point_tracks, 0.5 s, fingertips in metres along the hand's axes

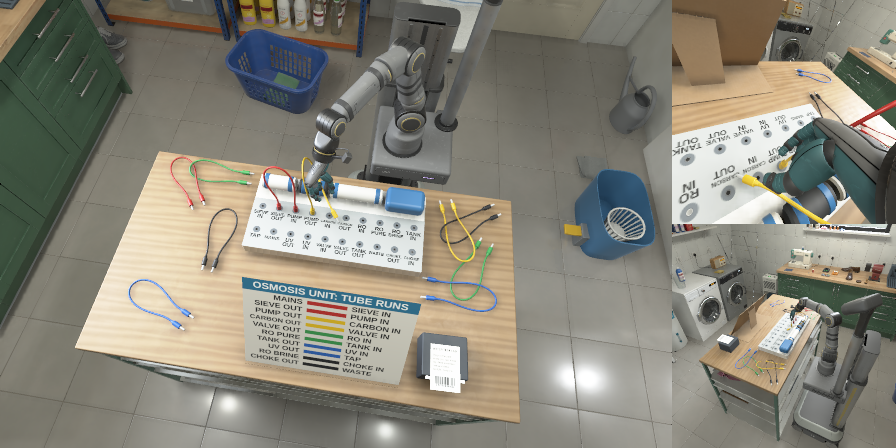R -32 -85 1203, 36 61 71, -86 51 0, 18, tips 13 18 104, 13 60 106, 5 37 62. Base. Camera 1191, 2 -45 -89
0: (307.1, 164.4, 1.118)
1: (329.6, 190.5, 1.203)
2: (318.3, 197.1, 1.203)
3 thumb: (0.013, 0.018, 0.104)
4 index: (0.013, 0.060, 0.106)
5 middle: (0.005, 0.037, 0.062)
base: (0.000, 0.000, 0.000)

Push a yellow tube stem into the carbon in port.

0: (309.8, 172.2, 1.147)
1: (331.5, 197.3, 1.232)
2: (320.6, 203.7, 1.232)
4 index: (0.013, 0.060, 0.105)
